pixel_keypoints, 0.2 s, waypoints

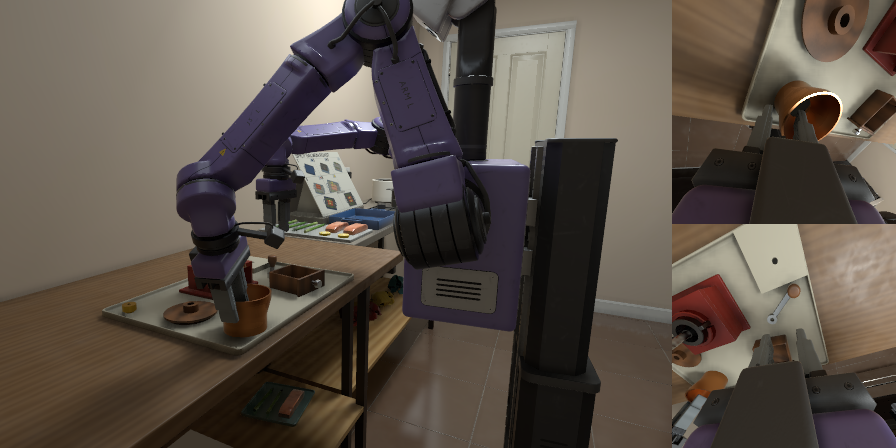R -146 9 1020, -1 98 18, 60 -14 79, 35. L -170 138 684, 7 86 50, 20 -50 84, 33. Base. Camera 324, 1 -98 -18

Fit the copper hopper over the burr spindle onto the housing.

R440432500 L383532500400616480396628521 B500500500
